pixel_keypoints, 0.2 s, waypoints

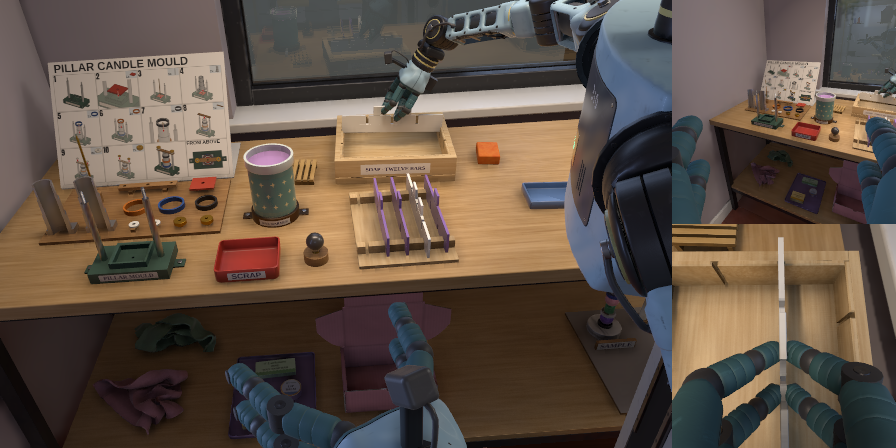R 138 -279 1394, -48 70 53, 4 -59 81, 0, tips 19 -8 130, 19 6 131, -19 6 131, -19 -8 131. L -6 106 426, -46 -42 78, 89 -28 37, 112, tips 19 66 131, 19 -66 131, -19 -66 131, -19 66 131. Base. Camera 677, -5 -82 -57

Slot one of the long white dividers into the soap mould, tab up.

R580271500554335501554330501t500526483i500462467m500462467r500540466 L581878500564663500410758499 B500500500
